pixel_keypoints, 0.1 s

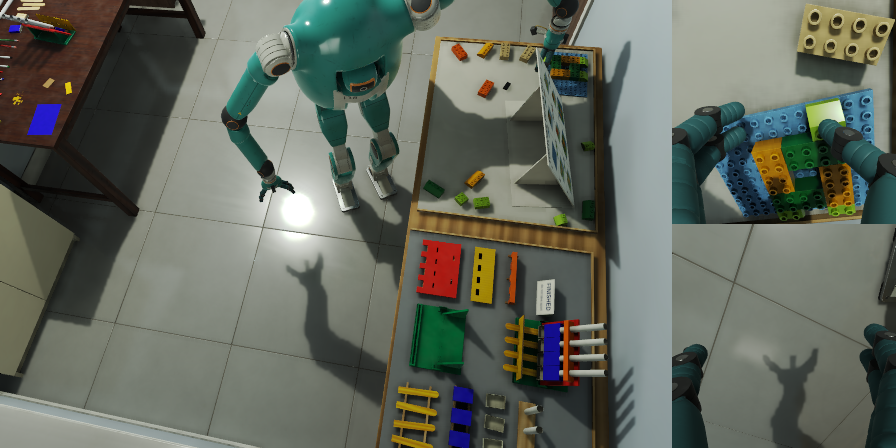R -266 -133 2250, 10 40 91, 95 -32 4, 126, tips 0 -75 146, 12 74 147, -12 74 147. L 749 -583 1797, 8 46 88, 49 -79 37, 61, tips 0 38 144, 12 -40 147, -12 -40 146. Base. Camera 2304, -10 -40 -91

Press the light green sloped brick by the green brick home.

R435435499425462499456447499i500500500m500500500 L717217500710246501701270498t500507503m500499500 B500500500
